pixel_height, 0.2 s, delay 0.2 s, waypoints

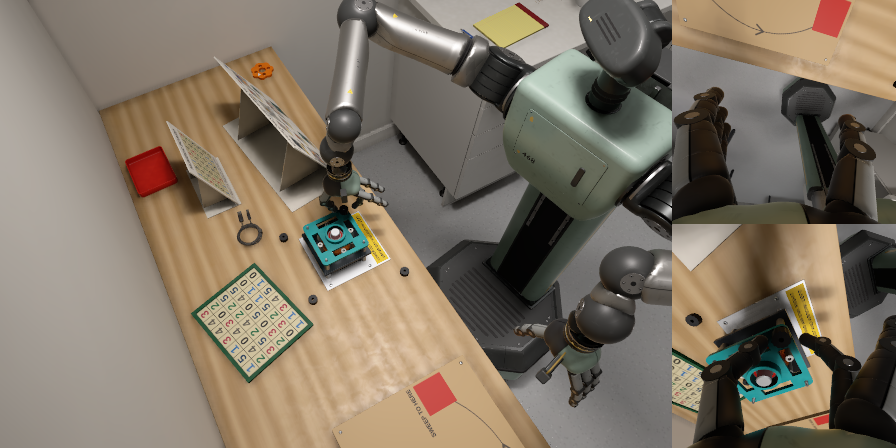R -18 1097 713, 5 100 1, 99 -5 14, 36, tips 0 -28 145, 23 103 128, 0 26 147, -23 103 128. L 368 944 258, 0 100 0, -61 0 80, 126, tips 0 76 145, 23 -74 147, 0 -74 147, -23 -74 147. Base. Camera 1222, -3 86 51, 100 4 0

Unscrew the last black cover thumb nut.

R344205125500608500500t500500500i500500500m500500500r500500500 L550360277500500500500
